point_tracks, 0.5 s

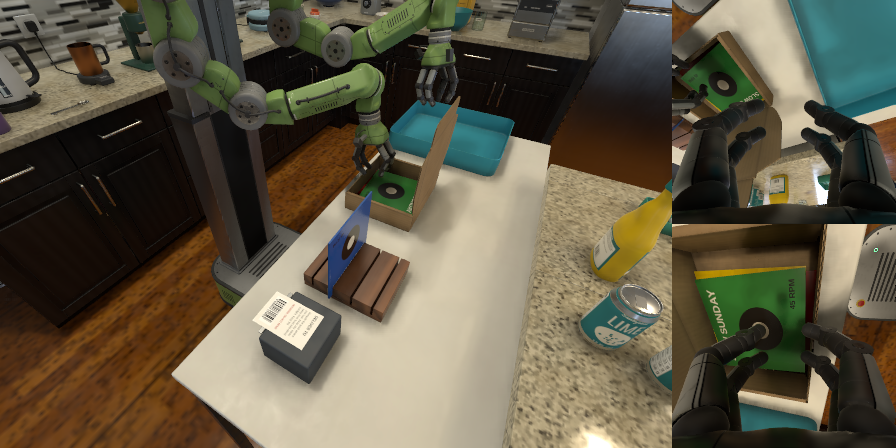R 119 -168 957, 16 78 61, -85 -20 48, 39, tips 18 -27 146, 18 28 146, -18 28 147, -18 -28 146. L 304 -380 951, 11 85 52, 86 -34 38, 44, tips 18 30 146, 18 -30 146, -18 -30 146, -18 30 146. Base. Camera 1443, 2 -72 -69
0: (370.0, 130.5, 0.884)
1: (382.8, 169.2, 0.943)
2: (365.1, 166.9, 0.971)
3: (0.018, -0.027, 0.146)
4: (0.018, 0.028, 0.146)
5: (-0.018, 0.028, 0.147)
6: (-0.018, -0.028, 0.146)
10: (437.5, 53.7, 0.888)
11: (442.5, 96.3, 0.963)
12: (427.1, 100.2, 0.939)
13: (0.018, 0.030, 0.146)
14: (0.018, -0.030, 0.146)
15: (-0.018, -0.030, 0.146)
16: (-0.018, 0.030, 0.146)
base: (0.000, 0.000, 0.000)

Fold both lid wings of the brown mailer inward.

0: (367.8, 110.0, 0.801)
1: (380.1, 154.9, 0.858)
2: (362.0, 150.0, 0.895)
3: (0.018, -0.029, 0.146)
4: (0.018, 0.030, 0.146)
5: (-0.018, 0.030, 0.147)
6: (-0.018, -0.030, 0.146)
10: (440.4, 56.9, 0.882)
11: (445.3, 99.4, 0.957)
12: (429.7, 103.6, 0.932)
